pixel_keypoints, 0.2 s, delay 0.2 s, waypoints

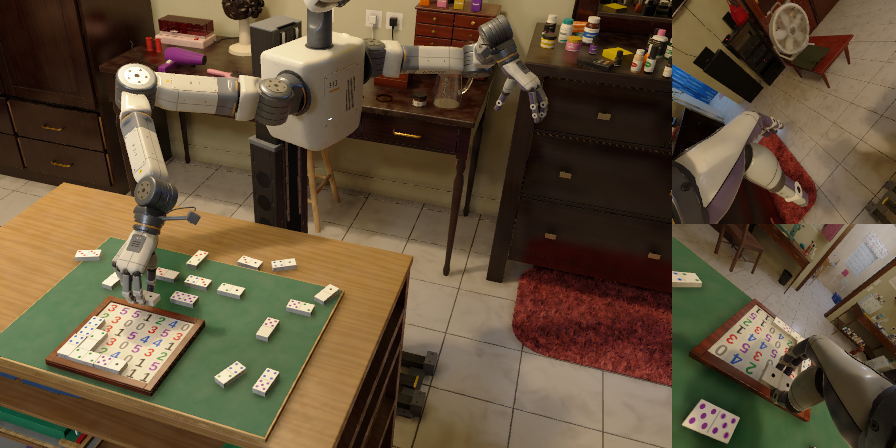R -423 155 1422, -5 88 48, -32 44 -84, 24, tips 15 24 125, 24 63 126, 6 63 126, -10 42 57, -22 41 52. L 495 -304 1761, -2 84 55, -80 -34 50, 96, tips 15 12 123, 21 -106 124, 4 -106 125, -13 -107 122, -28 -104 102. Base. Camera 1814, 2 -84 -55

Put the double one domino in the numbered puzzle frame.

R296607402305676400296689407t501514497i499495499m500494498r500500501l501499501 L687269500 B500500500
